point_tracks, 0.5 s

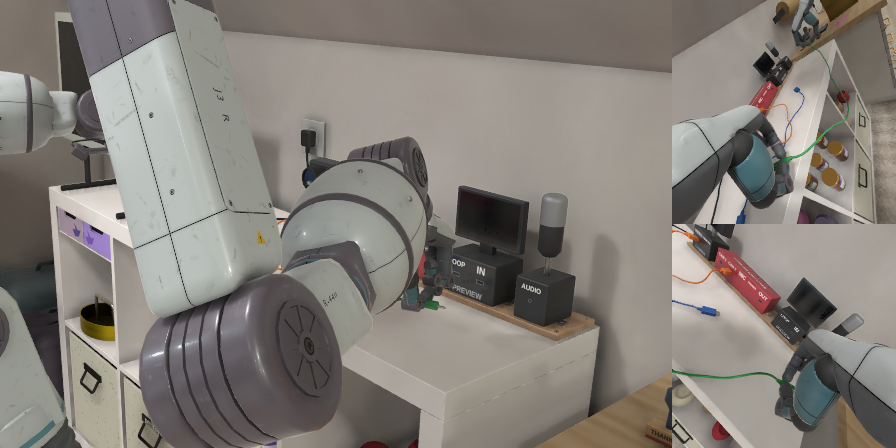R 129 119 1127, 7 96 28, 58 -26 77, 0, tips 24 45 133, 27 71 135, 9 56 80. L -298 6 1479, 12 91 39, -98 5 18, 0, tips 24 -44 133, 27 -69 136, 9 -55 83. Camera 493, 3 -96 -28
0: (421.5, 225.6, 1.094)
1: (421.2, 308.0, 1.119)
2: (428.1, 303.2, 1.135)
3: (0.024, 0.045, 0.133)
4: (0.027, 0.071, 0.135)
5: (0.009, 0.056, 0.080)
10: (163.9, 166.3, 1.432)
11: (172.0, 226.6, 1.480)
12: (182.1, 226.0, 1.477)
13: (0.024, -0.044, 0.133)
14: (0.027, -0.069, 0.136)
15: (0.009, -0.055, 0.083)

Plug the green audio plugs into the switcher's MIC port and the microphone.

0: (437.3, 231.0, 1.092)
1: (434.0, 309.2, 1.133)
2: (435.9, 302.1, 1.151)
3: (0.025, 0.049, 0.131)
4: (0.027, 0.067, 0.133)
5: (0.009, 0.056, 0.079)
10: (206.4, 174.6, 1.402)
11: (217.2, 236.5, 1.446)
12: (226.9, 236.0, 1.439)
13: (0.024, -0.046, 0.132)
14: (0.028, -0.066, 0.134)
15: (0.009, -0.054, 0.083)
